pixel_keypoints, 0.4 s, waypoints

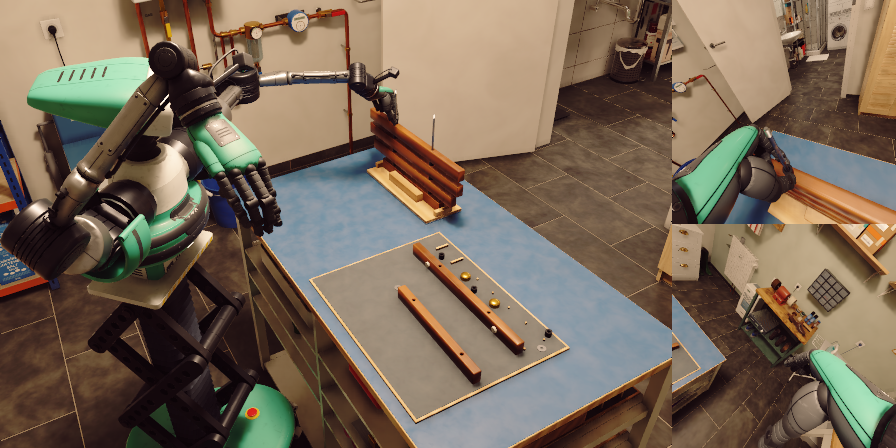R -128 -28 908, 4 81 59, 70 40 -60, 96, tips 15 -12 123, 21 106 124, 4 106 125, -13 107 122, -28 104 102. L 184 -328 1946, 40 80 44, -30 57 -76, 3, tips 15 -34 125, 16 -60 126, 7 -44 68, -10 -42 60, -21 -40 55. Base. Camera 1096, -5 -81 -58

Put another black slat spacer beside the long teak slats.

R400360500 L543291500557346498558339502t500504500i499496500m500500500l500500500 B500500500
